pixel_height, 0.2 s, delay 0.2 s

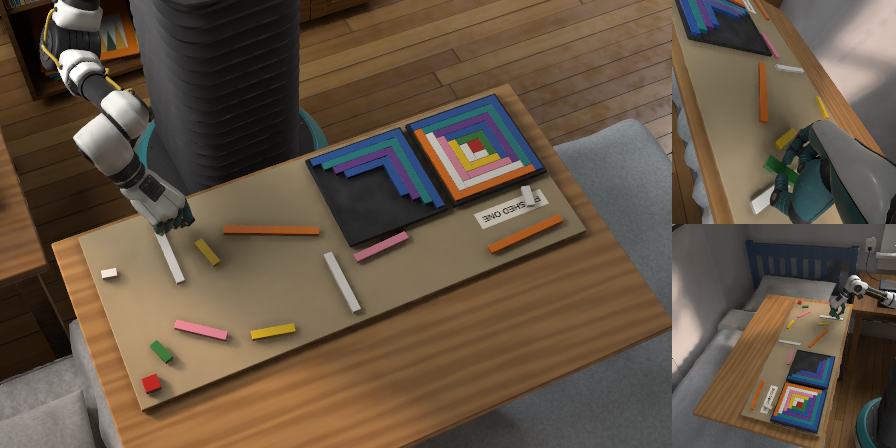R -242 1507 892, 0 100 0, 88 0 -48, 5, tips 18 32 106, 18 60 108, 7 45 62, -10 42 56, -22 42 51. Base. Camera 1563, 4 86 51, 100 -4 0

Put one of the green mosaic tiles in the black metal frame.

R212218058499463500495t500504497i501495497m500500500r500499500l501500500 B500500500
